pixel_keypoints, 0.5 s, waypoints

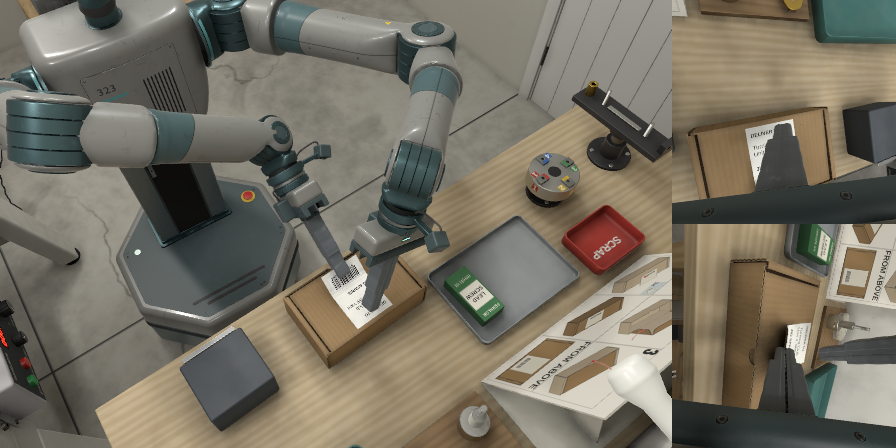R 8 80 1005, 49 86 16, 33 0 -95, 0. L 59 128 944, -20 79 58, -76 25 -60, 0. Base. Camera 983, -4 -53 -85

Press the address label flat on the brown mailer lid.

R470479501502565499504566504 L551540517529624515537618515 B500500500
